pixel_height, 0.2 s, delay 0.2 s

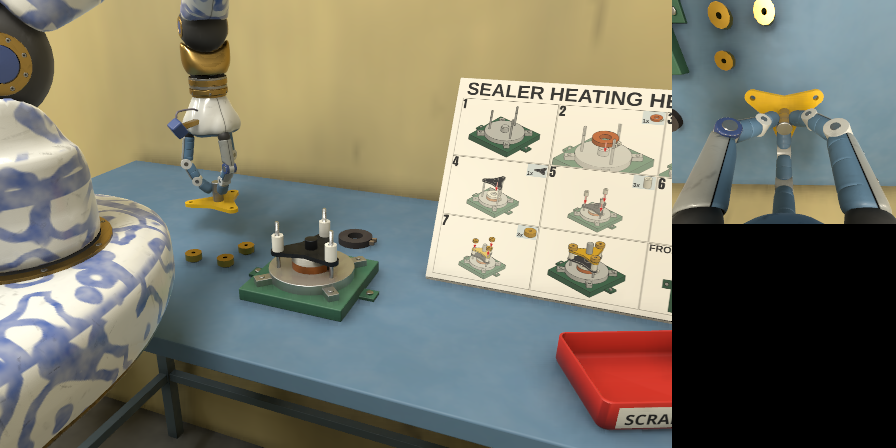R -200 320 921, 1 100 -1, -62 1 79, 13, tips 0 -15 146, 13 7 146, -12 7 146. Base. Camera 404, 0 39 92, 100 0 0

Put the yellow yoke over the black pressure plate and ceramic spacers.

R247177120500501501487t500508496i489494494m510495495 B500500500
